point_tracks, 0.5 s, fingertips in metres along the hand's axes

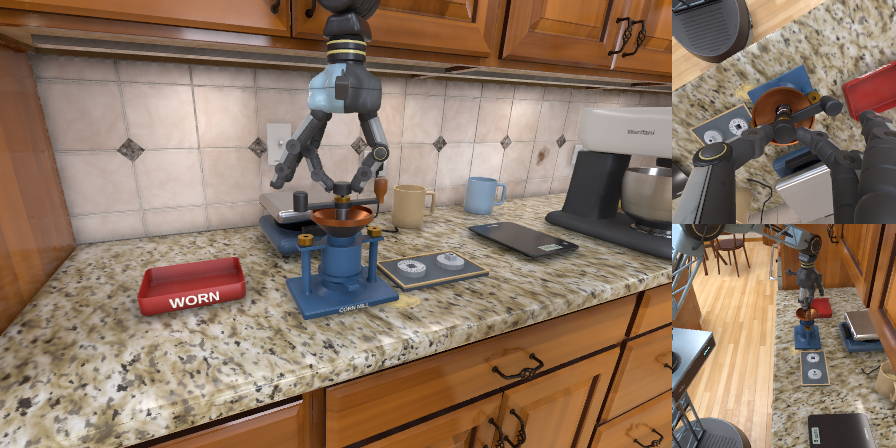R 12 -75 556, -2 95 32, -99 -6 11, 25, tips 0 -25 175, 30 104 172, 0 23 178, -30 104 172. Camera 1234, 2 -95 -31
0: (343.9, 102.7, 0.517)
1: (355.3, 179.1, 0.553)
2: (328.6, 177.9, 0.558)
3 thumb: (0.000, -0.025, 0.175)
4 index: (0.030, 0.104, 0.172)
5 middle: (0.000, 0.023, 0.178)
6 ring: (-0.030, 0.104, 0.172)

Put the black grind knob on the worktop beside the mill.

0: (344.8, 101.5, 0.517)
1: (349.2, 176.6, 0.564)
2: (335.6, 178.4, 0.545)
3 thumb: (0.000, -0.008, 0.168)
4 index: (0.030, 0.094, 0.176)
5 middle: (0.000, -0.007, 0.165)
6 ring: (-0.030, 0.094, 0.176)
